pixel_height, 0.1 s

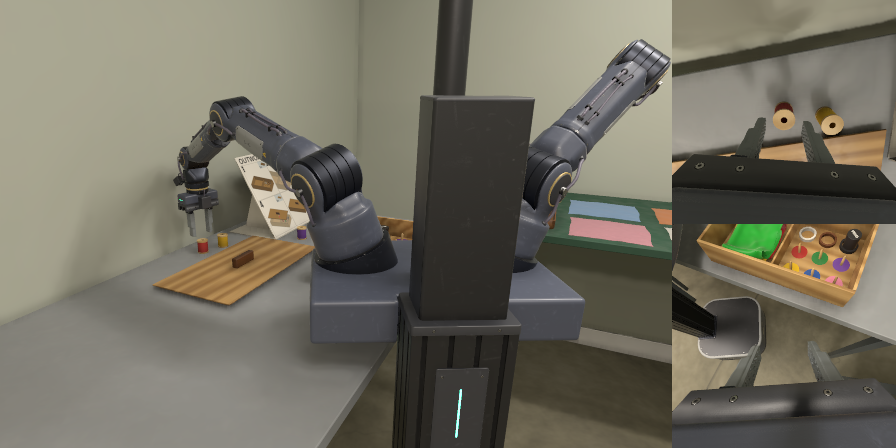R 492 339 1246, -59 81 -2, -4 0 100, 60. L -411 438 1331, 0 100 1, 66 -1 75, 46. Base. Camera 510, 0 30 95, 100 -1 0

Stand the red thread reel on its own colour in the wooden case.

R508207170500500500500 L200230069 B500500500
